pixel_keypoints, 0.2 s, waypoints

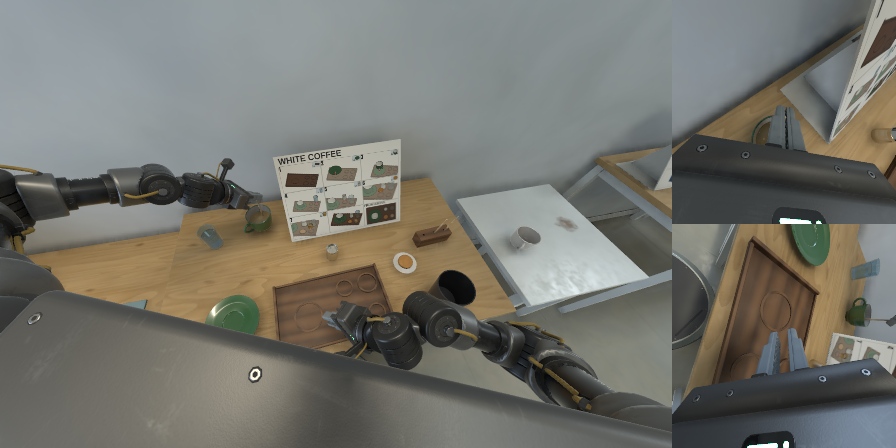R -14 243 573, -60 15 78, -54 -79 -27, 12. L -265 -94 757, 43 -4 90, 79 50 -36, 1. Base. Head 11 54. Camera 1565, 0 -58 -81

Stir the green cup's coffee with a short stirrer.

R507659518477654500469644491 L383453500416458503414456498 B500500500 E500500
